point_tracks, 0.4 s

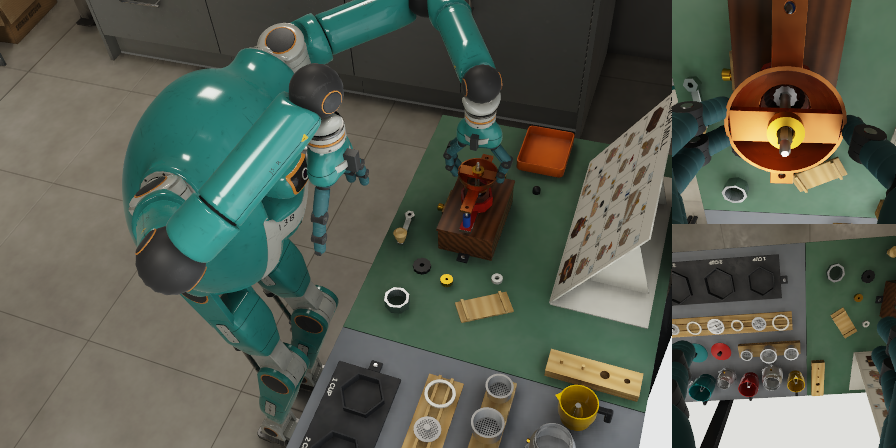R 5 -22 1191, 13 65 75, 40 -73 56, 126, tips 0 -75 146, 12 74 147, -12 74 147. L 295 -109 1617, 10 65 76, 91 24 -33, 74, tips 0 49 145, 12 -43 144, -12 -43 144. Base. Camera 1352, -12 -65 -75
0: (327.3, 152.6, 1.101)
1: (318.8, 243.7, 1.150)
2: (356.3, 175.3, 1.232)
3: (0.000, -0.075, 0.146)
4: (0.012, 0.074, 0.147)
5: (-0.012, 0.074, 0.147)
10: (478.6, 128.5, 1.526)
11: (498.6, 175.8, 1.602)
12: (454.6, 166.0, 1.632)
13: (0.000, 0.049, 0.145)
14: (0.012, -0.043, 0.144)
15: (-0.012, -0.043, 0.144)
base: (0.000, 0.000, 0.000)

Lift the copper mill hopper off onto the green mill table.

0: (327.4, 152.6, 1.101)
1: (318.9, 243.8, 1.151)
2: (356.4, 175.4, 1.232)
10: (479.0, 101.5, 1.475)
11: (496.1, 151.0, 1.552)
12: (457.7, 142.9, 1.578)
13: (0.000, 0.030, 0.144)
14: (0.012, -0.028, 0.142)
15: (-0.012, -0.029, 0.142)
